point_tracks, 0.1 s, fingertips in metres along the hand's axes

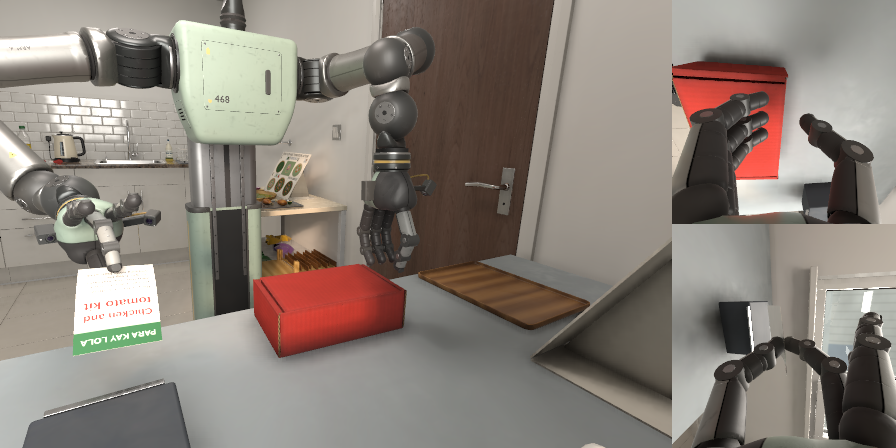R -265 52 428, 67 39 -63, 19 -91 -37, 0, tips 0 -7 144, 23 85 143, 0 6 146, -23 81 144. L 91 57 611, 1 99 17, 45 15 -88, 33, tips 0 26 145, 23 -25 146, 0 -24 146, -23 -25 146. Base. Camera 1146, 3 -97 -22
0: (87.5, 226.7, 0.504)
1: (112.3, 273.8, 0.432)
2: (111.6, 259.2, 0.425)
3 thumb: (0.000, -0.007, 0.144)
4 index: (0.023, 0.085, 0.143)
5 middle: (0.000, 0.006, 0.146)
6 ring: (-0.023, 0.081, 0.144)
10: (390.4, 185.9, 0.590)
11: (398.3, 260.7, 0.587)
12: (380.1, 253.3, 0.634)
13 thumb: (0.000, 0.026, 0.145)
14 index: (0.023, -0.025, 0.146)
15 middle: (0.000, -0.024, 0.146)
16 ring: (-0.023, -0.025, 0.146)
base: (0.000, 0.000, 0.000)

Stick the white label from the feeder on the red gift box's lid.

0: (128.2, 216.5, 0.546)
1: (155.8, 258.4, 0.474)
2: (155.8, 245.0, 0.467)
3 thumb: (0.000, 0.000, 0.141)
4 index: (0.023, 0.090, 0.140)
5 middle: (0.000, -0.007, 0.139)
10: (390.7, 186.2, 0.590)
11: (398.7, 260.9, 0.587)
12: (380.5, 253.6, 0.634)
13 thumb: (0.000, 0.027, 0.145)
14 index: (0.023, -0.024, 0.146)
15 middle: (0.000, -0.025, 0.146)
